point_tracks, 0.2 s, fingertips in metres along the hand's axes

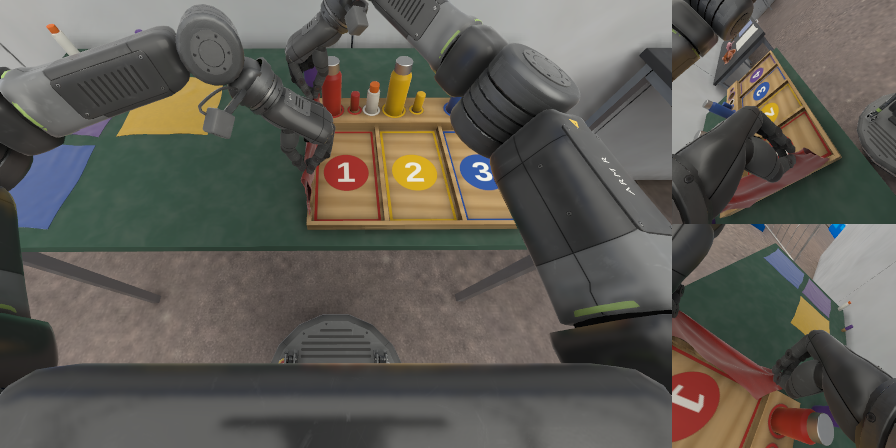R -57 -283 548, 0 46 89, -100 0 0, 0, tips 17 38 124, 24 47 125, 6 43 123, -10 43 56, -22 42 51. L -42 -106 465, 0 46 89, -100 0 0, 0, tips 15 -29 123, 22 -41 122, 5 -39 121, -10 -43 56, -22 -42 51. Base. Head 0 57. Camera 1312, 0 -46 -89
0: (302.4, 27.3, 0.441)
1: (313.3, 91.1, 0.548)
2: (304.0, 91.1, 0.548)
3 thumb: (0.017, 0.038, 0.124)
4 index: (0.024, 0.047, 0.125)
5 middle: (0.006, 0.043, 0.123)
6 ring: (-0.010, 0.043, 0.056)
7 little: (-0.022, 0.042, 0.051)
10: (305.3, 108.0, 0.359)
11: (306.7, 164.9, 0.465)
12: (317.6, 164.9, 0.465)
13 thumb: (0.015, -0.029, 0.123)
14 index: (0.022, -0.041, 0.122)
15 middle: (0.005, -0.039, 0.121)
16 ring: (-0.010, -0.043, 0.056)
17 little: (-0.022, -0.042, 0.051)
base: (0.000, 0.000, 0.000)
head: (0.000, 1.001)

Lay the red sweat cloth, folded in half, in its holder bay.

0: (299.9, 32.5, 0.449)
1: (311.4, 94.4, 0.556)
2: (301.9, 94.4, 0.556)
3 thumb: (0.019, 0.066, 0.110)
4 index: (0.018, 0.033, 0.118)
5 middle: (0.004, 0.034, 0.116)
6 ring: (-0.010, 0.044, 0.056)
7 little: (-0.021, 0.041, 0.051)
10: (310.9, 113.4, 0.367)
11: (310.9, 168.0, 0.473)
12: (321.6, 168.0, 0.473)
13 thumb: (0.018, -0.052, 0.114)
14 index: (0.018, -0.032, 0.117)
15 middle: (0.004, -0.033, 0.117)
16 ring: (-0.011, -0.042, 0.056)
